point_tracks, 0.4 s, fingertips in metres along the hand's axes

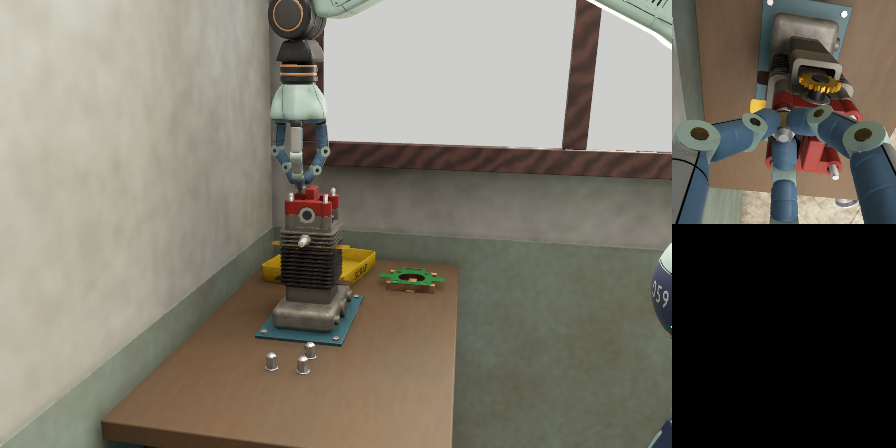R -60 -79 1008, 0 97 25, 83 14 -54, 8, tips 0 -12 146, 10 5 146, -11 7 146. Base. Camera 411, 1 -97 -25
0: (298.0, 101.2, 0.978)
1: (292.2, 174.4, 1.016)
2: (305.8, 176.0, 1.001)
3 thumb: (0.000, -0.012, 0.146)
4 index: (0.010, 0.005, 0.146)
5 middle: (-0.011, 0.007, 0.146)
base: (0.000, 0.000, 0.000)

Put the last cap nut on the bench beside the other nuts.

0: (297.4, 97.8, 0.977)
1: (293.8, 171.5, 1.012)
2: (303.5, 172.6, 1.001)
3 thumb: (0.000, 0.001, 0.140)
4 index: (-0.006, -0.004, 0.136)
5 middle: (0.004, -0.003, 0.137)
